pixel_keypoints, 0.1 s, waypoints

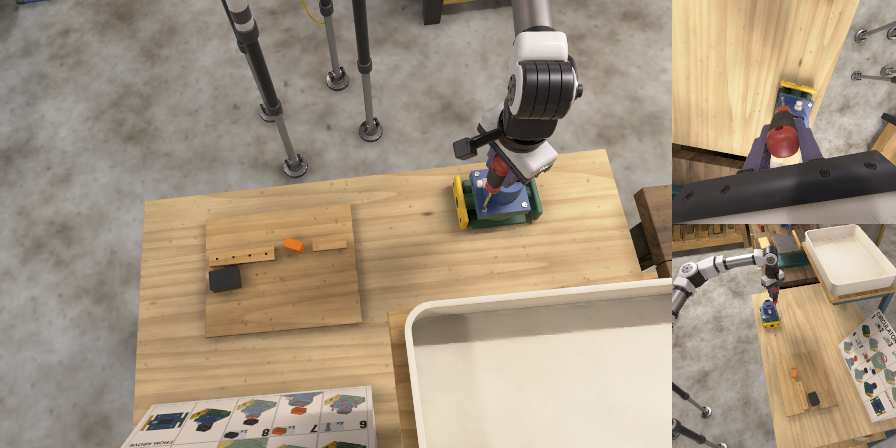R 267 -86 813, 10 33 94, -52 -79 33, 31. Base. Camera 995, -9 -33 -94

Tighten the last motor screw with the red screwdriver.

R682363500676423506651416494 B500500500
